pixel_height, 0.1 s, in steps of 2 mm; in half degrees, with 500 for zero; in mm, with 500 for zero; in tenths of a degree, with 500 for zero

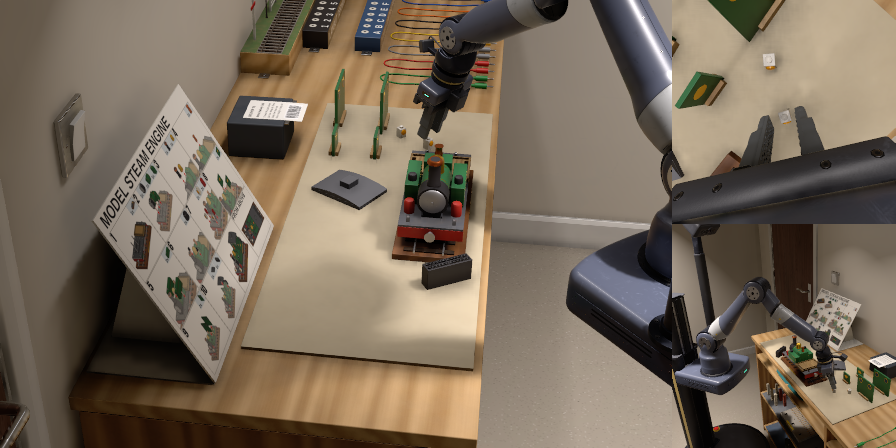R 180 1004 1916, -21 96 20, 69 0 73, 28. Base. Camera 1904, 0 54 84, 100 0 0

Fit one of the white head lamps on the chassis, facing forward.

R429134443500499500500 B500500500
